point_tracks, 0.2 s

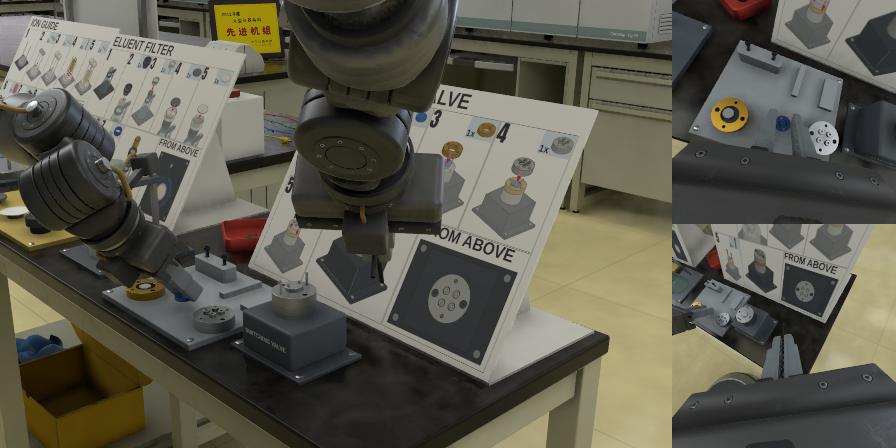R 36 19 719, 10 45 89, 99 5 -14, 3. L -183 75 990, 42 54 72, 77 20 -60, 21. Base. Camera 423, 0 -95 -32
0: (366.5, 175.4, 0.612)
1: (362.6, 243.8, 0.720)
2: (389.3, 245.1, 0.717)
10: (120.8, 231.4, 0.904)
11: (193.4, 289.7, 0.978)
12: (171.0, 281.2, 1.003)
base: (0.000, 0.000, 0.000)

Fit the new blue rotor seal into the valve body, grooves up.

0: (366.1, 175.1, 0.612)
1: (364.2, 243.6, 0.720)
2: (387.2, 244.8, 0.717)
10: (126.6, 199.4, 0.884)
11: (199.6, 261.7, 0.957)
12: (184.0, 255.4, 0.977)
